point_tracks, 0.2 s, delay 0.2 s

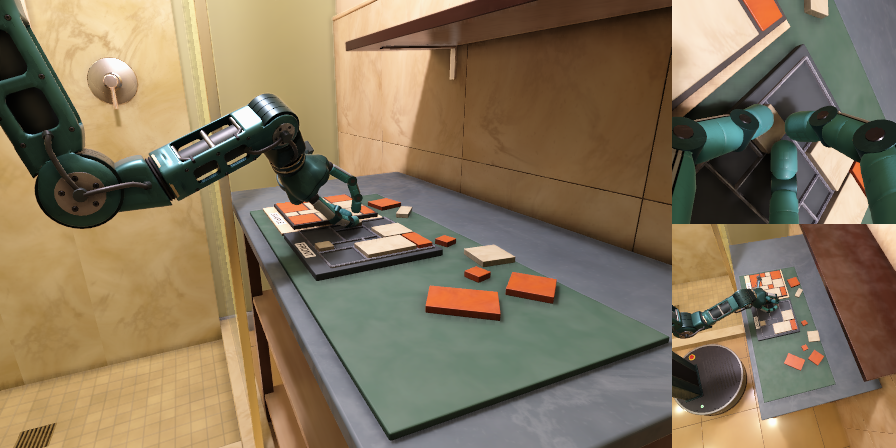R 29 -22 771, 72 52 46, 60 -13 -79, 13, tips 0 -17 153, 9 5 149, -15 9 153. Base. Camera 271, -5 -95 -31
0: (302.0, 174.8, 0.716)
1: (344.9, 212.8, 0.784)
2: (356.0, 210.1, 0.758)
3: (0.000, -0.017, 0.153)
4: (0.009, 0.005, 0.149)
5: (-0.015, 0.009, 0.153)
base: (0.000, 0.000, 0.000)

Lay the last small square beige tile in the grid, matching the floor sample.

0: (301.9, 174.8, 0.716)
1: (342.6, 213.4, 0.789)
2: (358.4, 209.4, 0.752)
3: (0.000, -0.023, 0.153)
4: (0.019, 0.011, 0.152)
5: (-0.018, 0.011, 0.152)
